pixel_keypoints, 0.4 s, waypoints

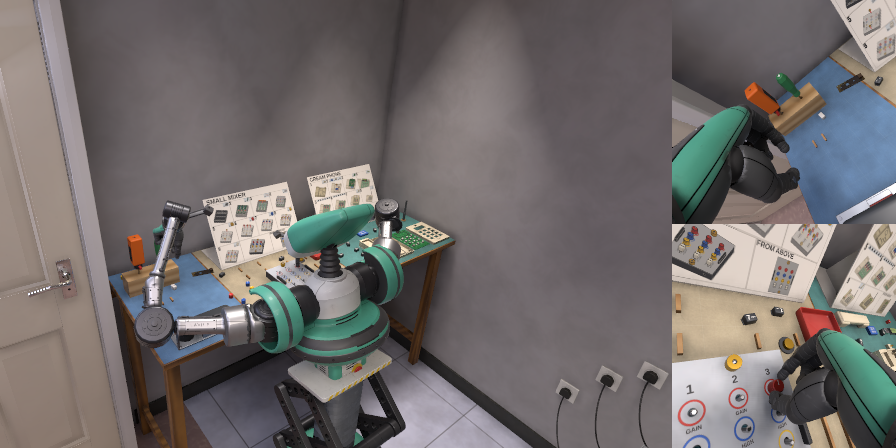R -160 159 1887, -10 89 45, -1 -45 89, 7, tips 15 31 124, 15 62 126, 7 44 68, -10 41 60, -22 40 54. L -520 92 1456, -8 89 45, 59 41 -70, 10, tips 16 -30 123, 16 -67 125, 7 -43 73, -10 -40 65, -22 -39 59. Base. Camera 1065, 8 -89 -45

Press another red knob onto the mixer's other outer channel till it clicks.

R464508494462549491462542497t500497500i499504500m500500502r500500502l500500502 L358508554365556556355553548t499504501i499499501m500500501r500500501l501500501
